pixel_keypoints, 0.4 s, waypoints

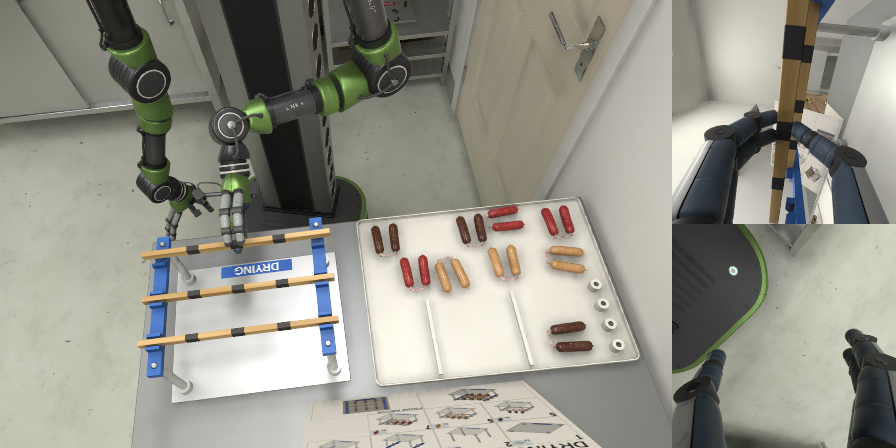R -451 -8 1582, -6 60 80, -70 55 -46, 126, tips 0 -75 146, 12 74 147, -12 74 147. L -186 34 948, 10 84 -53, 6 53 85, 11, tips 0 14 145, 12 -14 146, -12 -14 146. Base. Camera 1820, -6 -50 -87

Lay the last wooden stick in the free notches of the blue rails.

R348458500t500500500i500500500m500500500 L402453512403533507400526517t500489495i500510496m500508497 B500500500
